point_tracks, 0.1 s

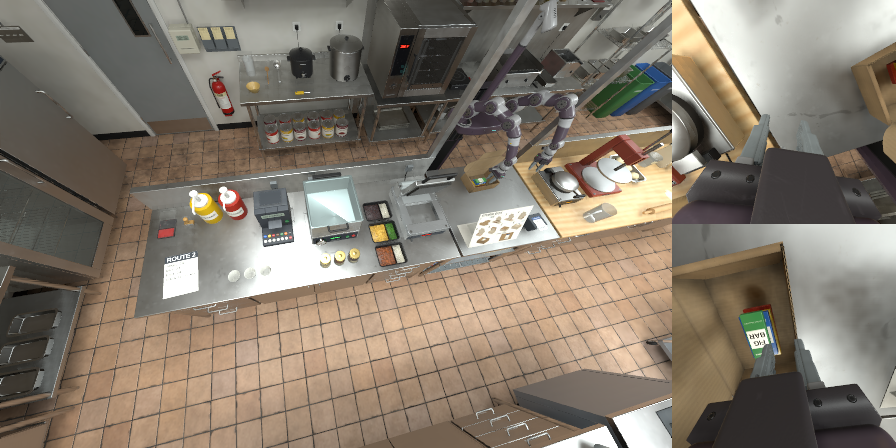R 1260 -361 1836, -6 43 90, 25 88 -41, 30. L 1572 -439 1780, 1 56 83, -89 -38 26, 40. Base. Camera 1540, 6 -43 -90
0: (499.2, 169.5, 1.728)
1: (487.1, 176.5, 1.846)
2: (490.3, 181.4, 1.826)
10: (544.4, 155.6, 1.680)
11: (528.5, 166.6, 1.788)
12: (537.0, 169.0, 1.772)
base: (0.000, 0.000, 0.000)

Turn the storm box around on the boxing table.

0: (496.0, 175.2, 1.767)
1: (484.4, 181.9, 1.885)
2: (487.6, 186.7, 1.864)
10: (544.5, 155.6, 1.680)
11: (528.6, 166.6, 1.788)
12: (537.1, 169.0, 1.772)
